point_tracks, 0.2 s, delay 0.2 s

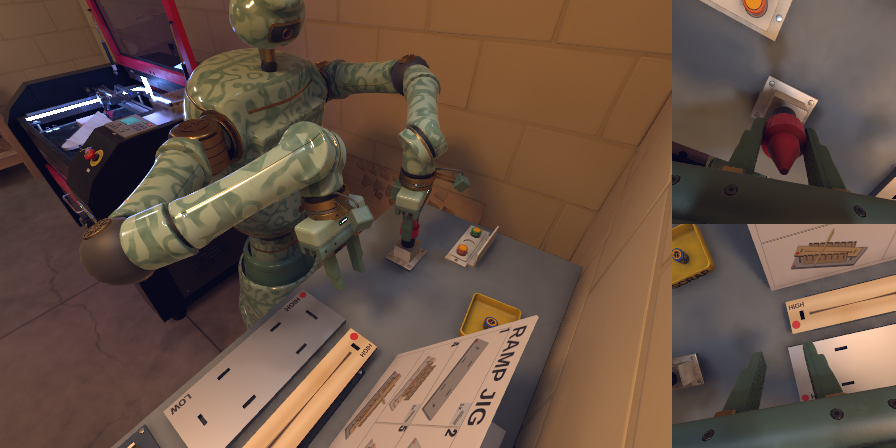R 20 82 544, 25 85 47, -66 50 -56, 40. L 166 11 735, 4 77 64, -46 58 -67, 40. Base. Camera 576, -4 -77 -64
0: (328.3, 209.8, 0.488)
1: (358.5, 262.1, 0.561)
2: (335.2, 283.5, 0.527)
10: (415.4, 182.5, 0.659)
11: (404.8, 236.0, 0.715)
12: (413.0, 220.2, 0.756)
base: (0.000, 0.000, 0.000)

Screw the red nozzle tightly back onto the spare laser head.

0: (328.4, 209.9, 0.488)
1: (358.5, 262.2, 0.561)
2: (335.2, 283.7, 0.527)
10: (415.6, 182.7, 0.657)
11: (401.9, 241.9, 0.701)
12: (415.7, 215.5, 0.768)
